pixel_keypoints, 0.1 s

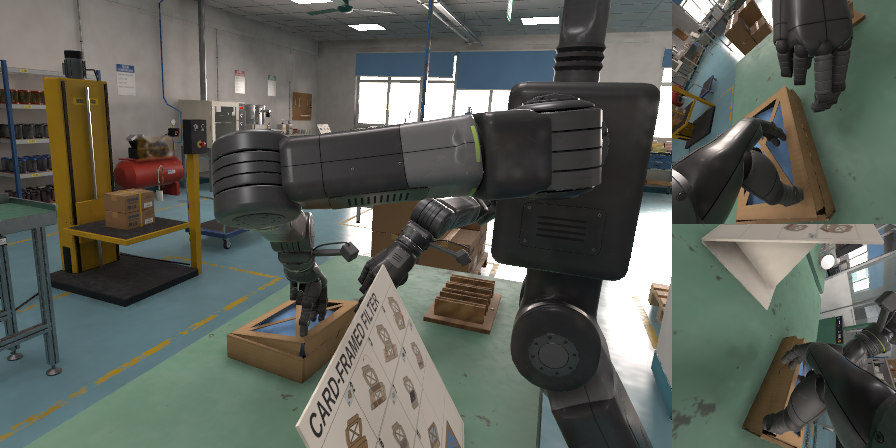R 82 172 998, -37 79 49, -55 24 -80, 80, tips 15 -1 124, 24 94 125, 6 94 125, -10 40 66, -21 39 59. L -50 197 951, -7 99 13, -25 11 -96, 73, tips 14 -4 125, 23 -93 126, 6 -92 125, -10 -40 62, -21 -39 56. Base. Camera 502, 4 -97 -23

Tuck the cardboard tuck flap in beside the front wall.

R563548496550602493529626498t500500500i500500500m501500500r500500500l500500500 L477569492467670499482641504t501502500i500500500m500499500r500500500l500499499 B500500500
